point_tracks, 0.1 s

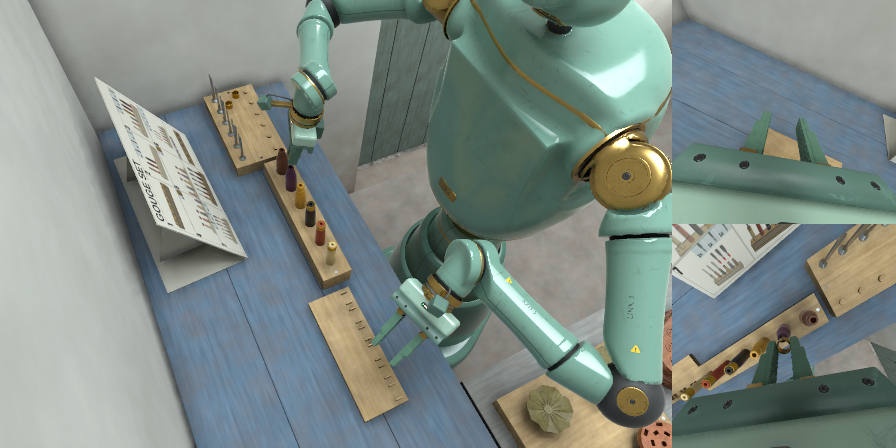R -98 -156 1131, -26 53 81, -11 -85 52, 18. L 90 218 872, -64 74 20, -65 -67 36, 36. Base. Camera 1814, 6 -52 -85
0: (303.1, 116.8, 1.035)
1: (292.3, 160.6, 1.122)
2: (291.2, 147.5, 1.141)
10: (433.9, 299.6, 0.847)
11: (375.7, 336.3, 0.881)
12: (397.9, 360.6, 0.862)
base: (0.000, 0.000, 0.000)

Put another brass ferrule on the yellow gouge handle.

0: (312.0, 131.3, 1.019)
1: (300.2, 171.5, 1.110)
2: (299.5, 164.4, 1.121)
10: (434.0, 299.5, 0.847)
11: (375.8, 336.1, 0.881)
12: (397.9, 360.5, 0.862)
